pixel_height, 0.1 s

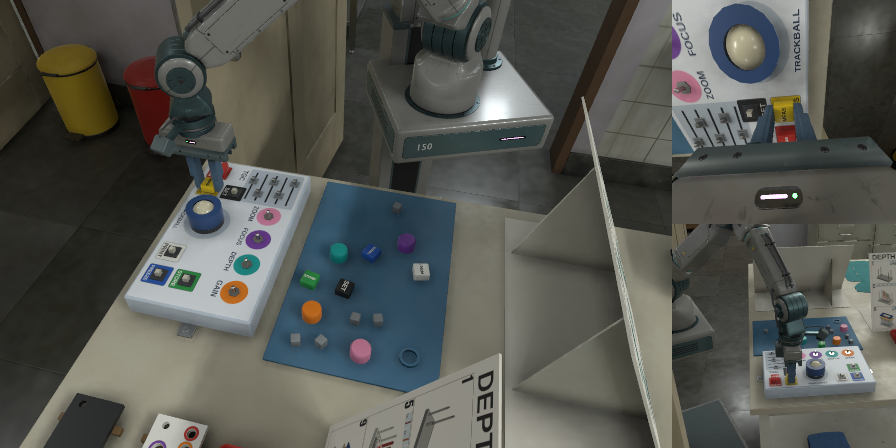R -219 593 655, 1 100 0, -97 1 23, 24. Camera 645, 1 73 68, 100 -1 0

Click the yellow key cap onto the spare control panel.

R208181052500500500510
